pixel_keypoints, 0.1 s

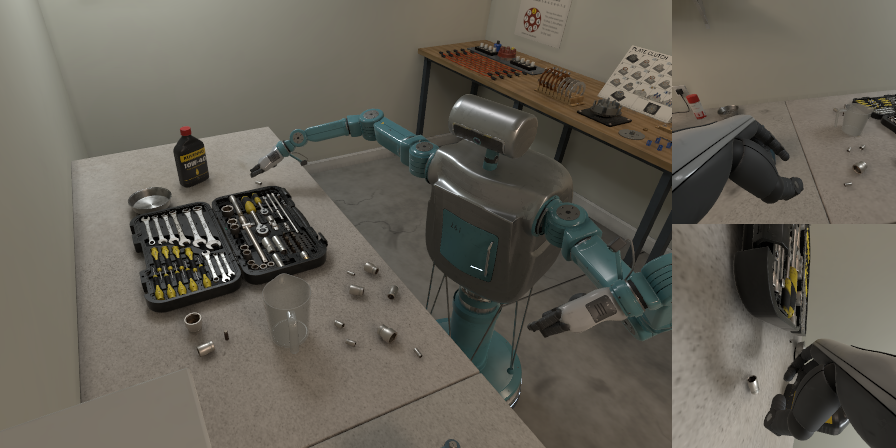R -309 -193 1859, -62 38 69, -55 41 -72, 13, tips 18 27 106, 18 67 107, 6 43 74. L 386 182 902, -36 36 86, 81 -33 48, 17, tips 15 -24 124, 15 -70 126, 7 -43 74. Base. Camera 1807, 1 -82 -57

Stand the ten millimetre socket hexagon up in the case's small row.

R437411507425429509417434505t500500500i500500500m500500499 L755623500708637499698648502t500500500i500501500m500500500 B500500500
